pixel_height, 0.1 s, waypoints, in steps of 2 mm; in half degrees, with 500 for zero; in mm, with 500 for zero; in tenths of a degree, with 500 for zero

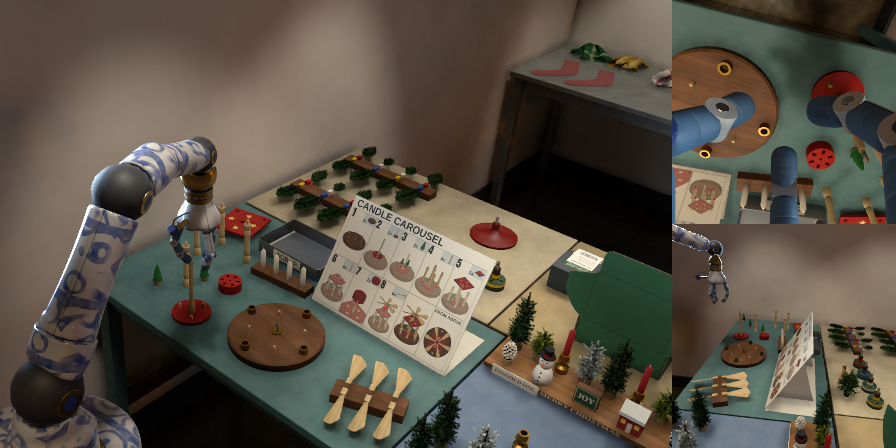R -222 931 1380, 0 100 -1, -56 1 83, 36, tips 0 -29 146, 21 12 145, -21 12 145. Base. Camera 1937, 4 51 86, 100 -9 0

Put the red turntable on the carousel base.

R197253499501498500507t500499500i504503501m496503501
